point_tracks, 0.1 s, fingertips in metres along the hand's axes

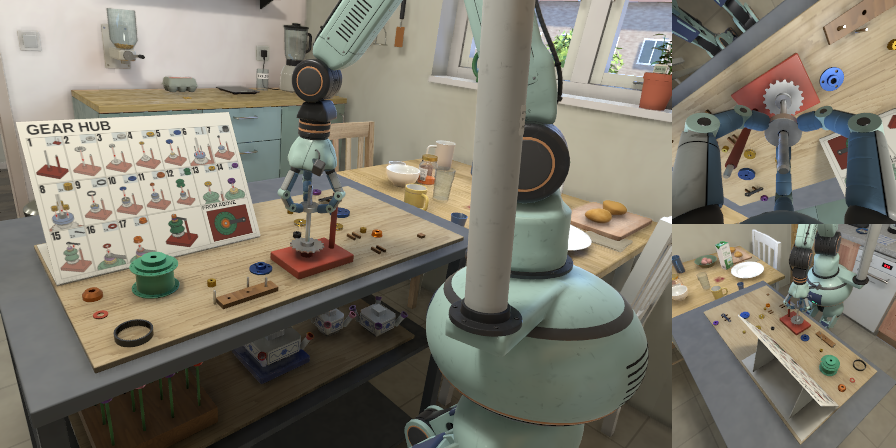R -54 -28 917, -9 92 39, -93 -21 29, 33, tips 0 -25 132, 21 12 132, -21 12 131. Base. Camera 466, 8 -92 -39
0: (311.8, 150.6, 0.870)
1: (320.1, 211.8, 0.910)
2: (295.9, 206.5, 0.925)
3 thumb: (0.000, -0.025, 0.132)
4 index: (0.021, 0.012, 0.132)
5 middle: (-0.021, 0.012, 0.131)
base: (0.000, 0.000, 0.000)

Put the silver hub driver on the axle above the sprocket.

0: (311.0, 164.7, 0.881)
1: (315.7, 223.9, 0.922)
2: (298.5, 219.9, 0.934)
3 thumb: (0.000, -0.013, 0.125)
4 index: (0.006, 0.002, 0.122)
5 middle: (-0.007, 0.002, 0.122)
